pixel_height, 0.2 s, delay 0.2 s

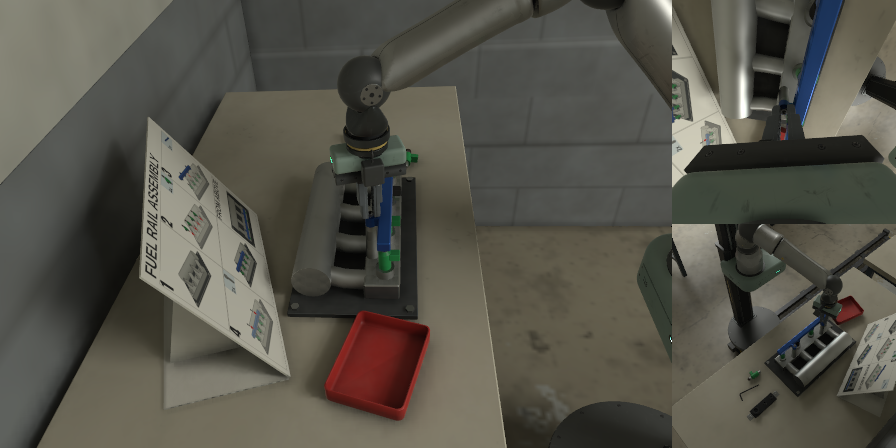R 11 581 746, 0 100 0, 98 0 17, 9. Camera 729, -5 63 77, 100 8 0

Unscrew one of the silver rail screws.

R370208148500406500510
